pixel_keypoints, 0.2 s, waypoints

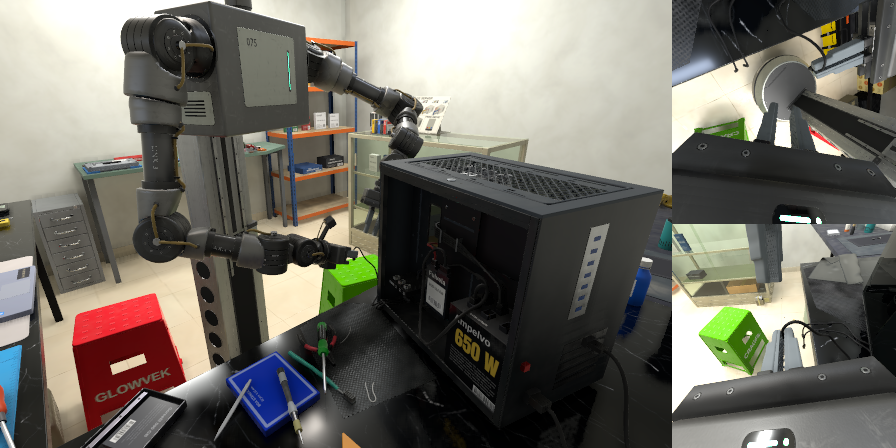R 48 87 1013, 68 11 73, 72 11 -69, 4. L 107 20 1072, -31 95 9, -94 -29 -19, 18. Base. Camera 1321, -2 -93 -36

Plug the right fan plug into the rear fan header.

R472547451504549443507551448 L545456498530511499541514501 B500500500
